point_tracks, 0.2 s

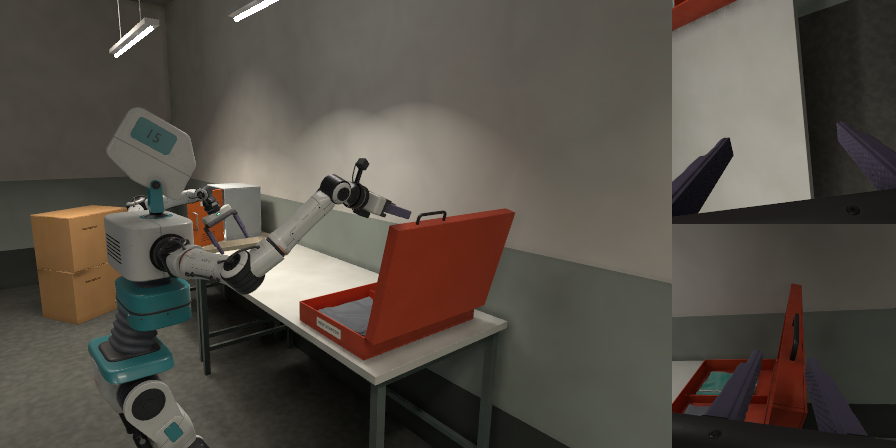R 180 -39 1232, 70 18 69, 60 36 -71, 52. L -455 87 1915, 45 85 27, -70 52 -49, 126. Base. Camera 1512, 1 -98 -19
0: (370.8, 200.5, 1.150)
1: (389.0, 205.5, 1.258)
2: (406.7, 213.9, 1.207)
10: (219.4, 219.4, 1.883)
11: (219.8, 251.4, 1.879)
12: (246.4, 233.7, 1.951)
base: (0.000, 0.000, 0.000)

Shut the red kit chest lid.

0: (373.1, 201.4, 1.143)
1: (392.2, 206.1, 1.250)
2: (409.6, 215.0, 1.198)
10: (218.7, 219.6, 1.885)
11: (218.8, 251.5, 1.881)
12: (245.6, 234.0, 1.952)
